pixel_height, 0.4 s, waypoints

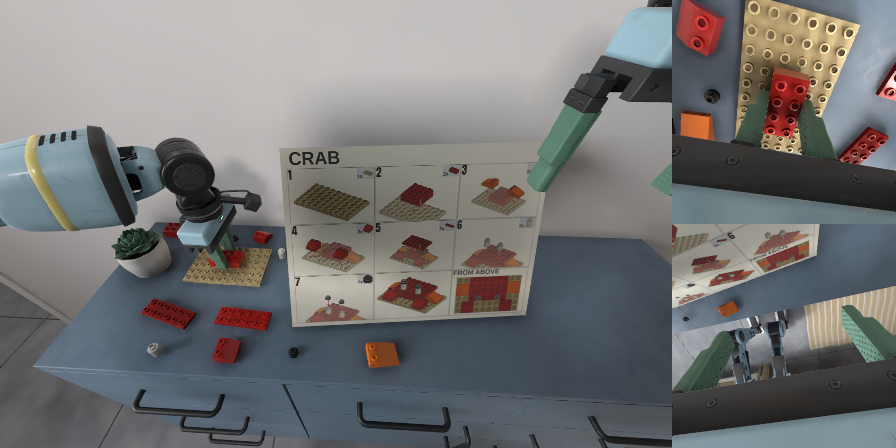R 256 129 203, 0 100 0, 100 0 -5, 110. L -228 403 336, 0 100 1, -8 1 -100, 30. Base. Camera 436, 0 68 73, 100 0 0

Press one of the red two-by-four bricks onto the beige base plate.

L226257024500500500487 B500500500
